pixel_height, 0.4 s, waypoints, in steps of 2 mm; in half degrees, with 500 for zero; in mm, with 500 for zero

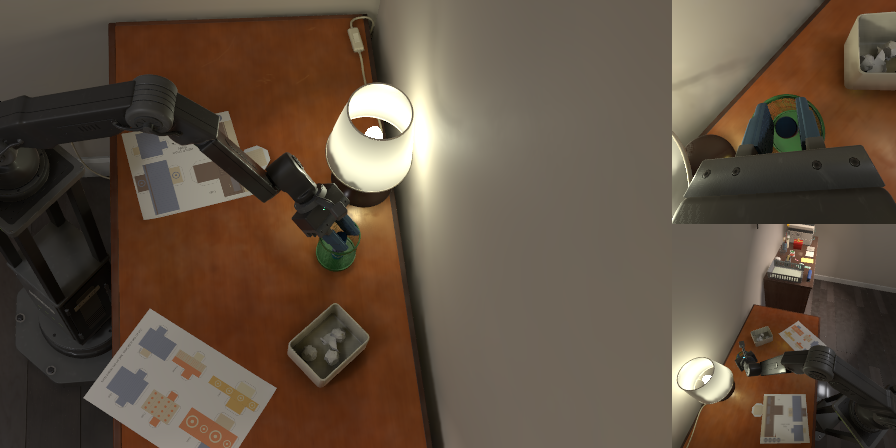R 168 1611 693, 66 60 -45, -57 0 -82, 29. Camera 2462, 9 91 41, 100 -9 0

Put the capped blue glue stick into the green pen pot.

R344234430500500500511
